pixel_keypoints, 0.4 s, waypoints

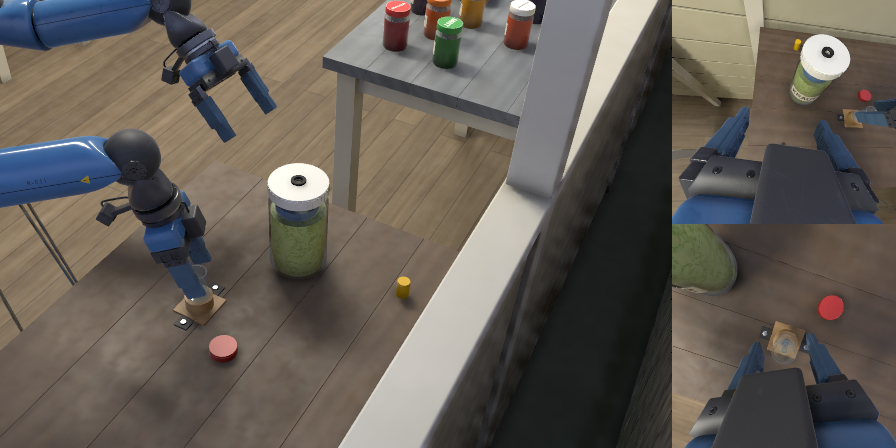R -208 73 1177, 27 72 64, 1 66 -75, 62. L -146 -173 1294, 55 81 17, -58 53 -62, 94. Base. Camera 916, 3 -75 -66

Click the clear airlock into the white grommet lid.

R329497510364568497361598522 L369250500 B500500500
